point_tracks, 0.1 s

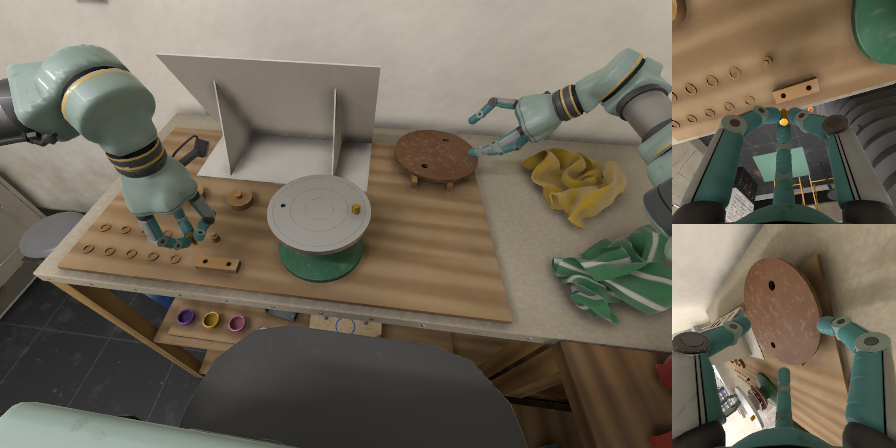R 331 -190 672, -59 20 78, 26 96 -4, 84, tips 0 -50 146, 43 25 146, -43 25 146. L -244 17 491, 0 64 77, 100 -6 5, 9, tips 0 13 147, 11 -6 146, -11 -6 147. Base. Head 8 50. Camera 1357, 0 -64 -77
0: (539.9, 114.0, 0.578)
1: (473.7, 118.1, 0.674)
2: (486.8, 161.4, 0.670)
3: (0.000, -0.050, 0.146)
4: (0.043, 0.025, 0.146)
5: (-0.043, 0.025, 0.146)
10: (154.1, 179.4, 0.398)
11: (197.5, 232.8, 0.492)
12: (179.6, 233.9, 0.490)
13: (0.000, 0.013, 0.147)
14: (0.011, -0.006, 0.146)
15: (-0.011, -0.006, 0.147)
base: (0.000, 0.000, 0.000)
head: (0.140, 0.874)

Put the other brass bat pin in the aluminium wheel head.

0: (540.0, 114.1, 0.577)
1: (473.7, 118.0, 0.674)
2: (486.8, 161.6, 0.669)
3: (0.000, -0.051, 0.146)
5: (-0.044, 0.025, 0.146)
10: (171.5, 139.4, 0.367)
11: (211.2, 204.9, 0.460)
12: (198.2, 205.7, 0.459)
13: (0.000, 0.006, 0.144)
14: (0.003, -0.002, 0.142)
15: (-0.002, -0.002, 0.142)
